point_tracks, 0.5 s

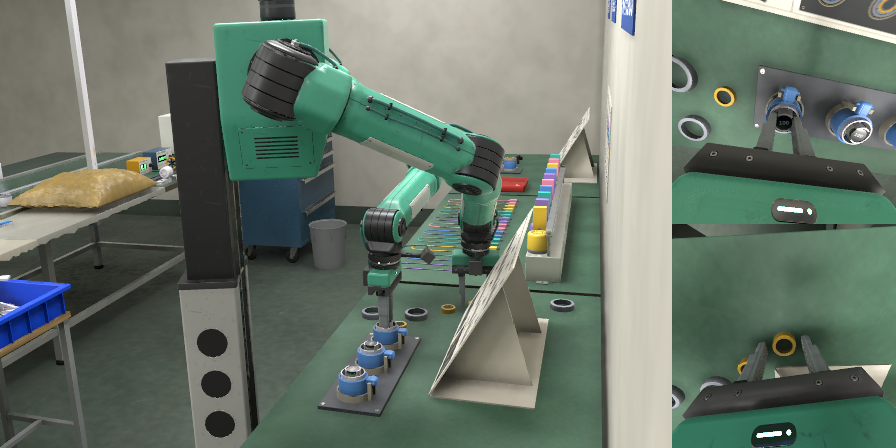R 340 184 1798, 4 96 27, 98 1 -19, 51. L 108 204 1586, 4 96 26, -31 26 -92, 23. Base. Camera 684, -5 -96 -26
0: (474.9, 251.5, 1.767)
1: (459.8, 298.0, 1.805)
2: (489.3, 298.9, 1.792)
10: (383.8, 264.9, 1.555)
11: (382.6, 321.7, 1.566)
12: (387.5, 314.3, 1.605)
base: (0.000, 0.000, 0.000)

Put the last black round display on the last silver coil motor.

0: (474.9, 251.5, 1.767)
1: (470.3, 298.3, 1.800)
2: (478.7, 298.6, 1.797)
10: (383.9, 265.5, 1.556)
11: (381.9, 323.4, 1.562)
12: (388.1, 313.8, 1.612)
